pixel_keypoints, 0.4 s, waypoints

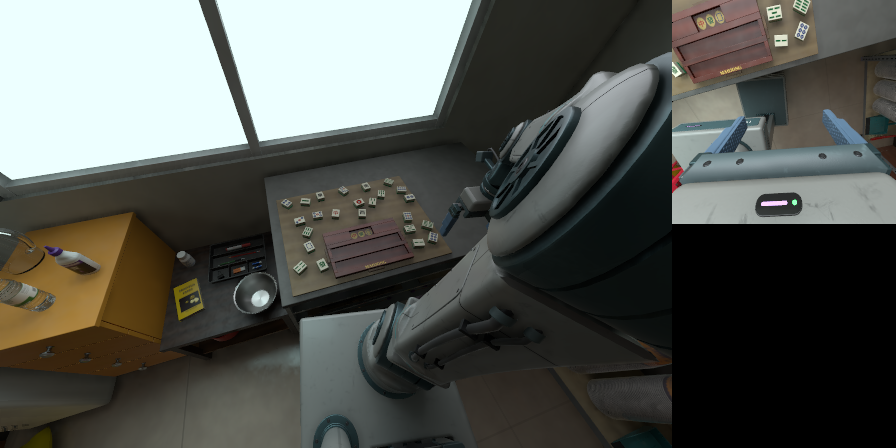R 321 10 544, 0 61 79, 99 -9 7, 110. Base. Camera 735, 0 -61 -79

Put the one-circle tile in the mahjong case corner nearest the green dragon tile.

R658452500 B509501573
